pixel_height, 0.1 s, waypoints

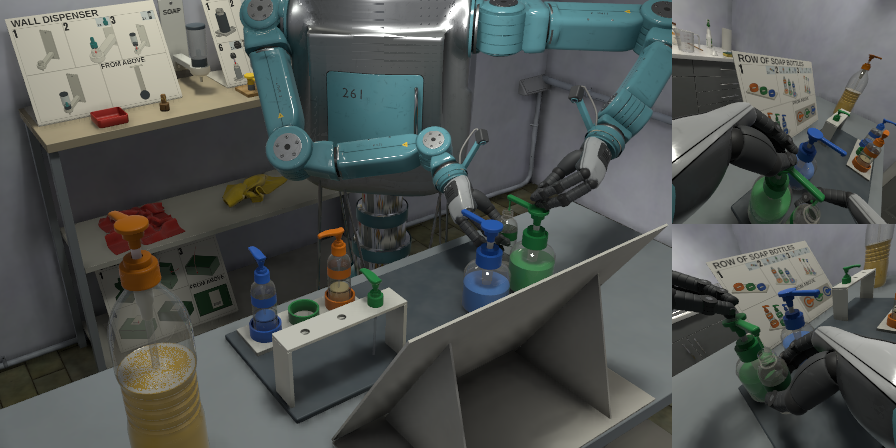R 285 629 1092, 74 56 -36, -45 3 -89, 31, tips 14 22 124, 24 67 125, 7 69 125. L 325 526 1043, -82 57 -5, -6 1 100, 0, tips 16 -42 124, 23 -52 125, 6 -49 124. Base. Camera 707, -1 48 88, 100 2 0

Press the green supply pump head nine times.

R502237077500500500486t502527493i498489497m499485494 L536211153501500500500t500497500i500501500m500501500 B500500500
